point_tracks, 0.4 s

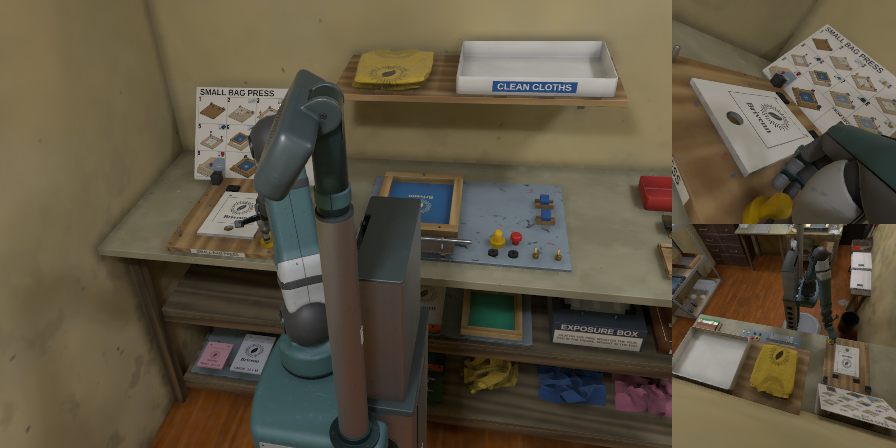R -192 25 1657, -2 73 69, -21 -67 71, 30, tips 15 24 124, 21 69 125, 4 70 126. Base. Camera 1004, -7 -82 -57
0: (261.5, 198.9, 1.575)
1: (265.5, 238.7, 1.639)
2: (263.1, 226.0, 1.675)
3: (0.015, 0.024, 0.124)
4: (0.021, 0.069, 0.125)
5: (0.004, 0.070, 0.126)
base: (0.000, 0.000, 0.000)

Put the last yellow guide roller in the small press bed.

0: (261.7, 184.6, 1.549)
1: (265.9, 224.3, 1.619)
2: (263.3, 211.1, 1.653)
4: (0.021, 0.070, 0.126)
